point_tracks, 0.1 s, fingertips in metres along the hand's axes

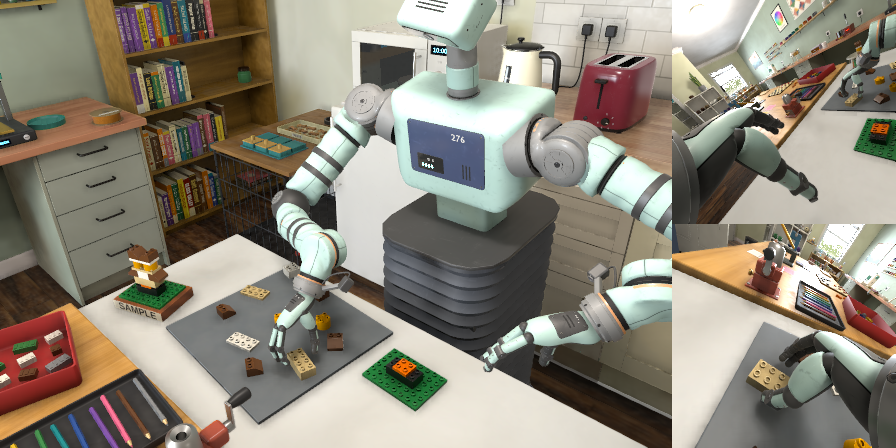R -69 248 1011, 20 96 20, -88 26 -40, 47, tips 12 10 104, 17 69 105, 4 69 105. L 256 193 751, -31 72 62, 93 10 35, 81, tips 13 10 103, 18 -89 104, 3 -90 105. Base. Camera 739, -5 -88 -48
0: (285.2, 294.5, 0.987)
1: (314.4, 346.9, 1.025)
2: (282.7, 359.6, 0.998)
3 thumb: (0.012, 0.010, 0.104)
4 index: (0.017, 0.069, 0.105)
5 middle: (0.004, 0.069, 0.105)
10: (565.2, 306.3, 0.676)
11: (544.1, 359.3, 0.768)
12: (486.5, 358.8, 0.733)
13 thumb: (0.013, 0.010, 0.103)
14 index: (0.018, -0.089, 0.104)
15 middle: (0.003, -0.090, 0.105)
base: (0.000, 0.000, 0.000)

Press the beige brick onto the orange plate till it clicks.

0: (285.4, 300.6, 0.994)
1: (312.2, 353.4, 1.029)
2: (285.3, 364.3, 1.006)
3 thumb: (0.012, 0.014, 0.104)
4 index: (0.017, 0.064, 0.105)
5 middle: (0.004, 0.064, 0.105)
15 middle: (0.003, -0.089, 0.105)
